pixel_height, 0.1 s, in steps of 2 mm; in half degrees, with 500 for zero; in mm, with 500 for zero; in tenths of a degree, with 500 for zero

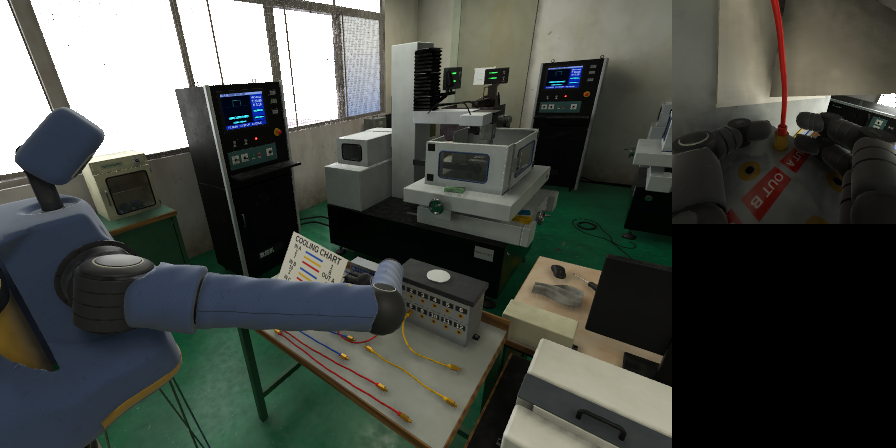R 12 876 1243, -53 59 61, -48 -80 36, 26, tips 0 -25 159, 15 23 160, -15 23 160. Base. Camera 1787, -3 40 92, 100 7 0

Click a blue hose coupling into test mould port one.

R351290455500500500499t500501500i500501500m500500500 B500500500
